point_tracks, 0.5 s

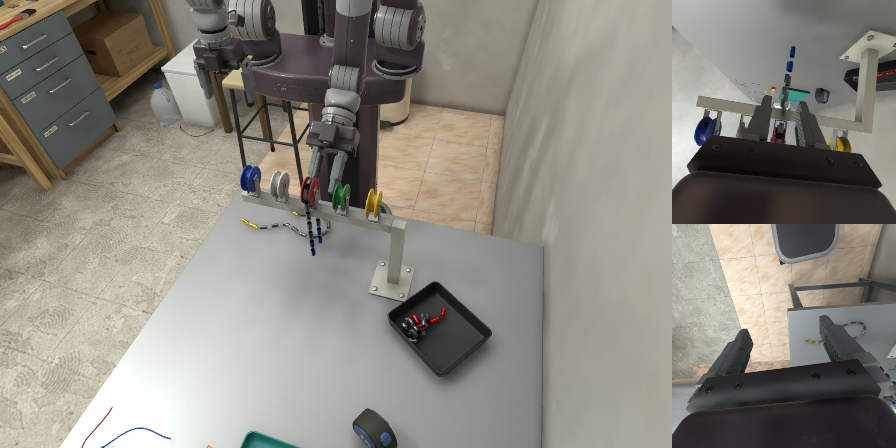R -247 -304 977, 4 67 74, 98 13 -17, 94. L -27 -77 843, -23 97 -5, 95 21 -24, 34. Camera 742, -4 -67 -74
0: (216.0, 41.5, 0.888)
1: (206.5, 90.7, 0.987)
2: (252.1, 94.4, 0.967)
10: (334.9, 127.3, 0.849)
11: (334.2, 187.3, 0.836)
12: (308.7, 182.2, 0.849)

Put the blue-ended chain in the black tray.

0: (216.0, 41.5, 0.888)
1: (206.4, 90.7, 0.987)
2: (252.1, 94.3, 0.967)
10: (332.7, 138.7, 0.848)
11: (331.2, 198.8, 0.835)
12: (307.1, 193.8, 0.848)
